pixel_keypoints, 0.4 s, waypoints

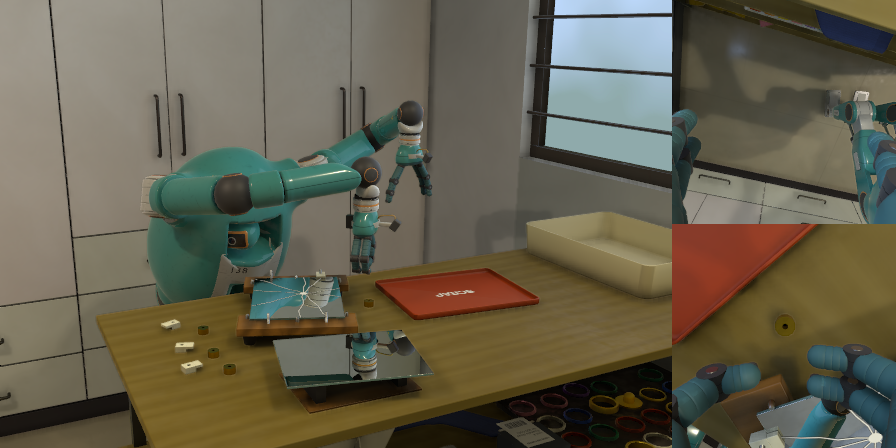R 70 110 1752, 1 97 25, -27 24 -93, 31, tips 0 -25 129, 12 24 131, -12 23 131. L 210 -87 2166, 0 96 26, -79 16 -59, 126, tips 0 75 145, 12 -74 147, -12 -74 147. Base. Camera 640, 0 -97 -26

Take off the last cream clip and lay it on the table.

R517490510522560505510567515t500500500i500500500m500500500 L572393500
